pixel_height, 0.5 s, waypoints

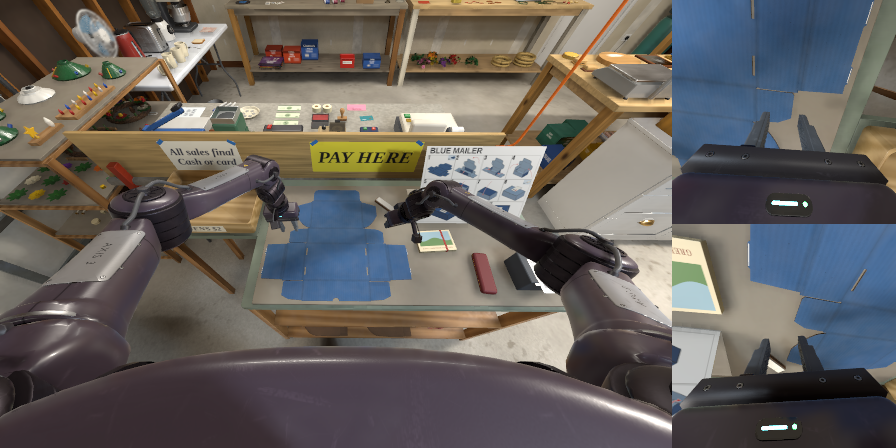R 212 688 477, -13 93 34, -96 -3 -28, 40. L -174 696 463, 10 99 0, -99 10 0, 40. Base. Head 0 55. Camera 772, 0 82 57, 100 0 0

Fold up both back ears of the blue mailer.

R384227076457530503500 L288227077500500500500 B500500500
